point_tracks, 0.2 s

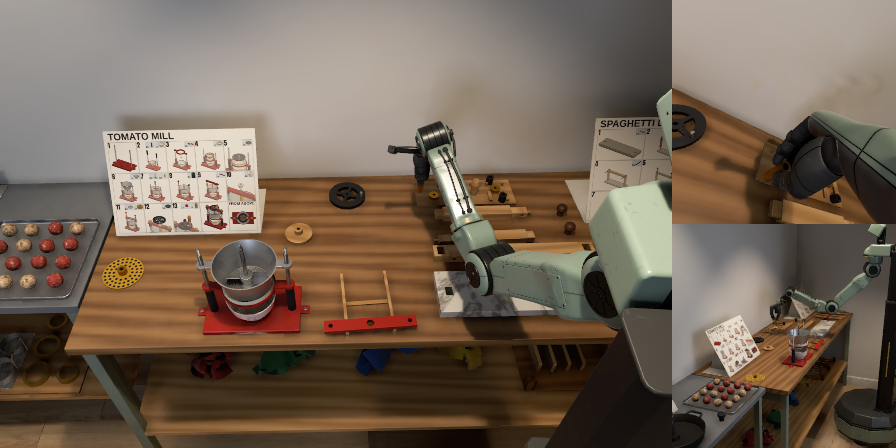R 243 -134 1543, 1 69 72, 22 -71 67, 7, tips 20 42 149, 31 67 150, 8 68 150, -13 50 68. Base. Camera 1948, -2 -70 -72
0: (425.0, 142.2, 1.456)
1: (420.0, 179.0, 1.534)
2: (421.1, 172.9, 1.552)
3: (0.020, 0.042, 0.149)
4: (0.031, 0.067, 0.150)
5: (0.008, 0.068, 0.150)
6: (-0.013, 0.050, 0.068)
base: (0.000, 0.000, 0.000)

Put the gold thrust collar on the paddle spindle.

0: (411.7, 144.4, 1.422)
1: (407.8, 181.3, 1.502)
2: (408.4, 176.6, 1.515)
3: (0.021, 0.053, 0.145)
4: (0.030, 0.061, 0.148)
5: (0.008, 0.062, 0.148)
6: (-0.014, 0.051, 0.068)
